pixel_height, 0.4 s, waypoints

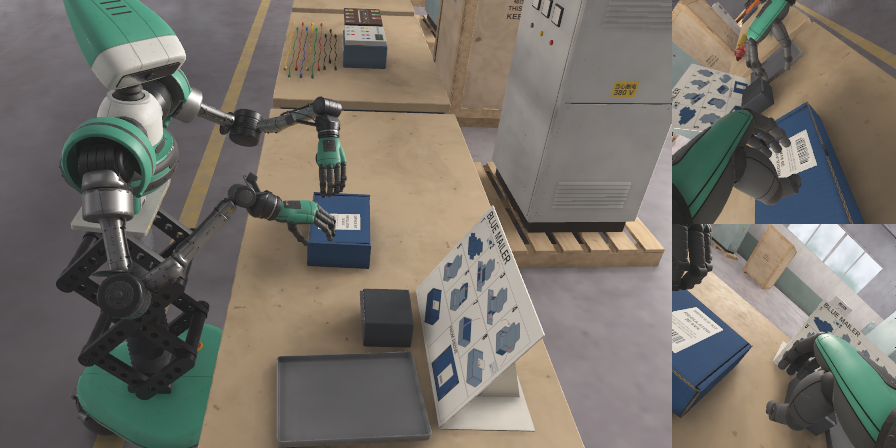R -17 858 1202, 39 92 7, 90 -40 16, 44, tips 15 17 124, 21 76 125, 4 76 125, -13 76 122, -27 79 110. L -1 862 1430, 1 99 -10, -10 10 99, 37, tips 15 -21 124, 21 -73 126, 4 -73 125, -13 -73 122, -27 -75 110. Base. Camera 1012, 2 56 83, 100 -4 0

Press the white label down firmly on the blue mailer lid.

R307228189500500498512t501491500i500508500m500509500r500509500l500508499 L320159191489470497512t500508500i500491500m500491500r500491500l500491500 B500500500
